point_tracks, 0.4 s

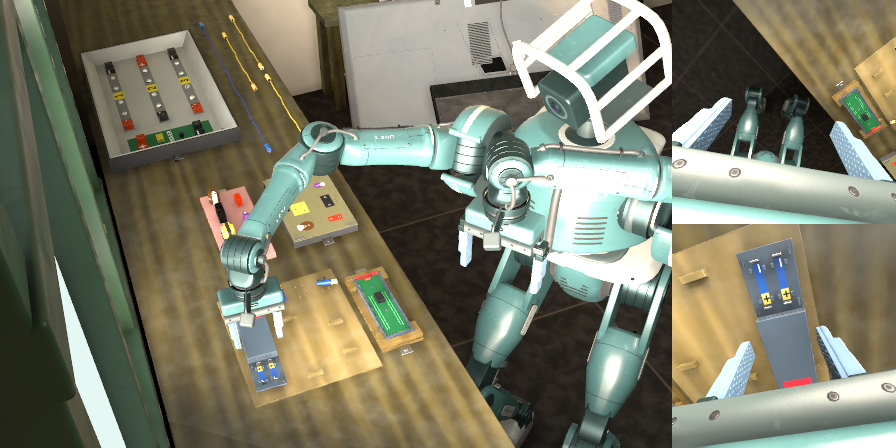R -147 210 1610, 7 76 65, -96 24 -17, 70. L 259 73 1348, 6 76 64, -82 -33 47, 110. Base. Camera 1241, -6 -76 -64
0: (248.4, 289.6, 1.532)
1: (280.0, 328.4, 1.617)
2: (233.9, 340.8, 1.602)
10: (504.1, 210.8, 1.270)
11: (462.6, 255.2, 1.378)
12: (537.6, 284.4, 1.317)
base: (0.000, 0.000, 0.000)

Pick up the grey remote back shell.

0: (250.1, 295.7, 1.543)
1: (280.9, 334.3, 1.628)
2: (235.1, 346.6, 1.612)
